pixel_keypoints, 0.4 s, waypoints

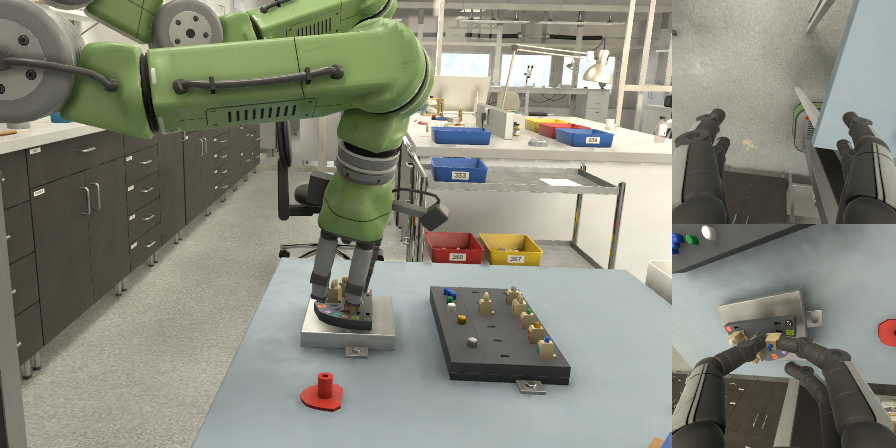R 5 75 709, -15 85 50, -25 46 -85, 10, tips 18 -25 146, 18 1 140, -18 8 146, -18 -99 132. L 46 -120 1099, -2 97 24, 9 24 -97, 126, tips 18 74 147, 18 -74 147, -18 -74 147, -18 74 147. Base. Camera 298, 2 -97 -24

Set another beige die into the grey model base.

R522471498506601496502617508t500506498i500494497m500500500 L528287500 B500499500
